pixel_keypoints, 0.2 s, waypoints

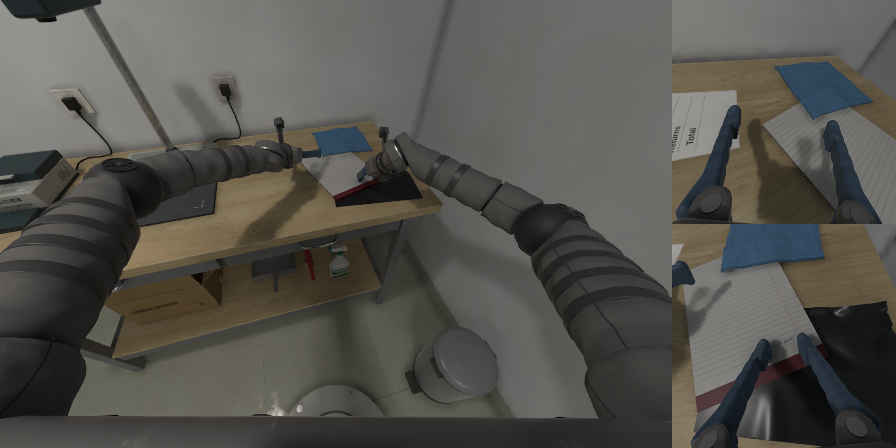R 113 -174 824, -21 2 98, 95 -23 20, 40. L -131 -273 868, 22 -35 91, 97 16 -17, 124. Camera 525, 0 -67 -74

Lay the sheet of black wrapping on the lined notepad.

R544415506523430505538426505 L470398511503396495465386510
